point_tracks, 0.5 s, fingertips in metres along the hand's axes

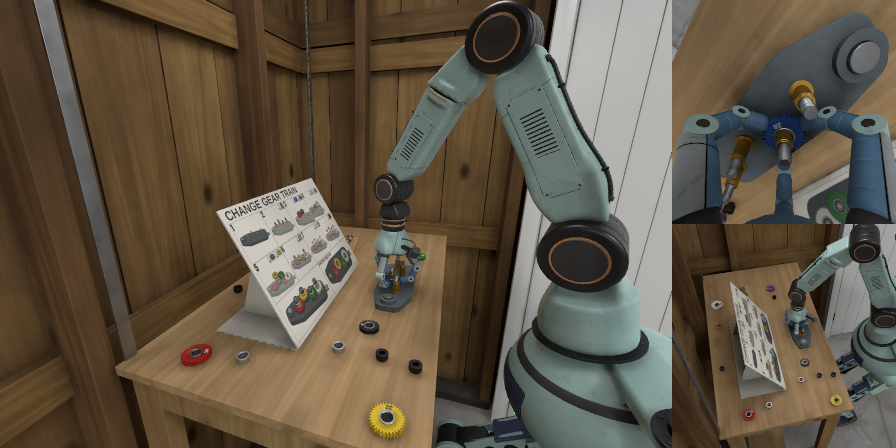R 146 154 824, 3 96 28, -99 0 11, 39, tips 0 -27 132, 23 13 131, -24 14 131. Base. Camera 404, -2 -96 -29
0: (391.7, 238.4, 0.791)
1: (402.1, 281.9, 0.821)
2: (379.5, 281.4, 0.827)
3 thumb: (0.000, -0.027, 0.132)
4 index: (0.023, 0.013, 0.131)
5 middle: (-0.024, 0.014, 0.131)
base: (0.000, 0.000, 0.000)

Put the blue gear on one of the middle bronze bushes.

0: (391.6, 238.5, 0.791)
1: (403.1, 281.9, 0.821)
2: (378.3, 281.4, 0.827)
3 thumb: (0.000, -0.029, 0.132)
4 index: (0.025, 0.015, 0.132)
5 middle: (-0.026, 0.016, 0.132)
